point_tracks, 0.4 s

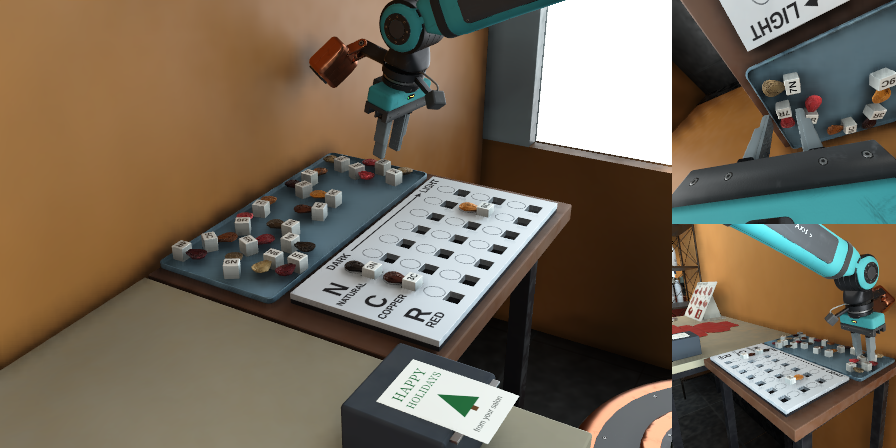R 88 -132 1397, -14 80 58, -66 36 -66, 33. Base. Camera 589, -3 -89 -46
0: (400.1, 82.1, 1.327)
1: (396.3, 140.9, 1.414)
2: (377.0, 150.2, 1.380)
base: (0.000, 0.000, 0.000)

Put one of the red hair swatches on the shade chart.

0: (397.0, 85.6, 1.335)
1: (392.8, 143.3, 1.424)
2: (373.4, 152.6, 1.389)
